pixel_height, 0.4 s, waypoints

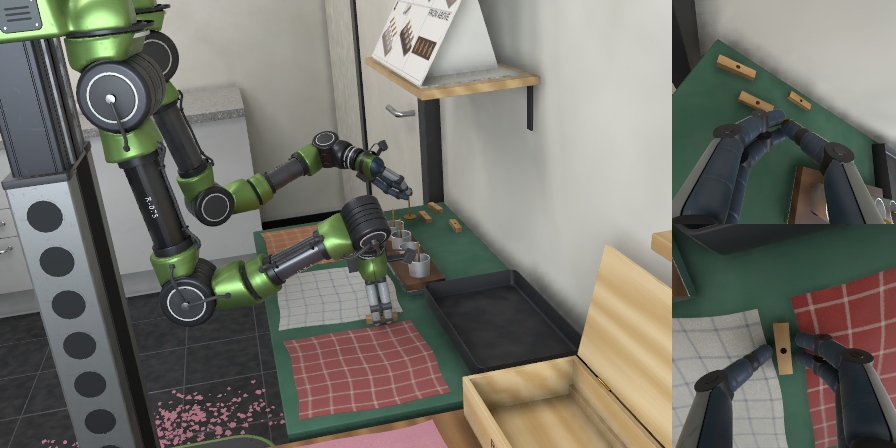R 21 677 1212, 9 100 1, 7 0 -100, 25, tips 0 -22 145, 12 21 146, -12 20 146. L 121 603 1700, 76 65 -8, 32 -48 -82, 0, tips 0 6 145, 12 -7 147, -12 -3 147. Base. Camera 695, -4 37 93, 100 10 0

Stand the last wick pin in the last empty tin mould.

R380313016500500500501t500499500i500500500m500502500 L407179141501501500500t500496499i500504499m500503499 B500500500
